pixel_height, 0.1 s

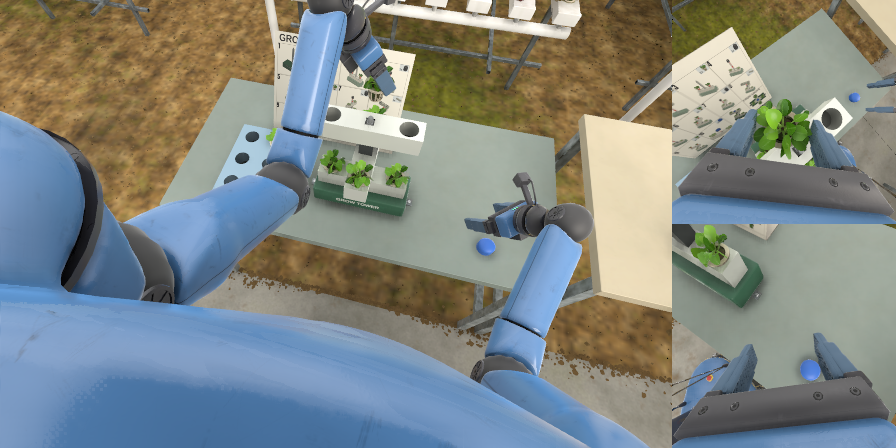R 373 731 380, -26 83 50, 89 0 47, 80. L 93 502 605, 46 86 22, 44 0 -90, 73. Base. Camera 891, 0 90 44, 100 0 0

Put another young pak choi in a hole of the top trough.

R484215159 L380077388500500500499 B500500500
